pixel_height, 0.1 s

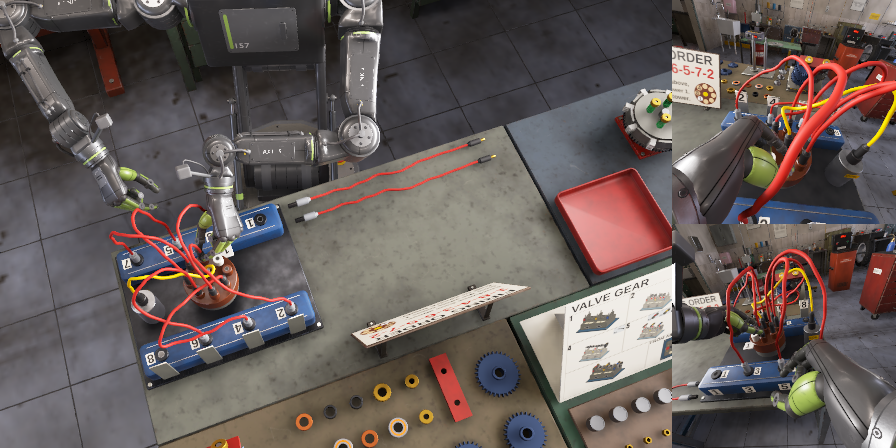R -405 1307 627, 71 70 2, 4 -1 -100, 12, tips 15 27 125, 15 66 125, 6 43 74, -10 40 66, -21 39 59. L -285 1306 497, -53 72 -44, -65 -2 76, 1, tips 15 -35 124, 16 -59 126, 7 -45 63, -10 -43 56, -22 -42 50. Base. Camera 1458, 0 92 40, 100 0 0

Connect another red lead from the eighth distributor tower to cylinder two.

R152196151t501501500i500500500m500500500r500500500l500500500 L202252151500500500502t500503500i500497500m500500501r500500500l501501501
